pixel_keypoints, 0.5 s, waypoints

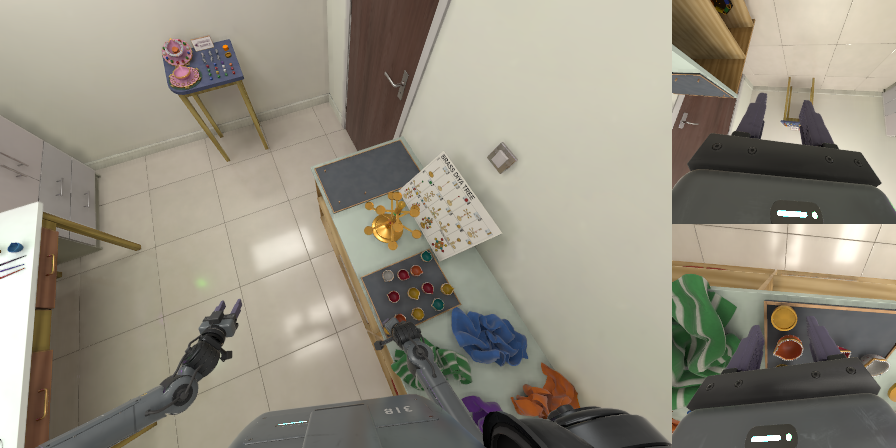R 225 430 908, 0 36 93, -60 -75 29, 61. L -370 285 789, -7 -35 93, -100 9 -3, 47. Base. Head -6 69. Camera 1078, 0 -36 -93

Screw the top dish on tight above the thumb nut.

R561660521559667520548646516 L380660500 B500500500 E501500
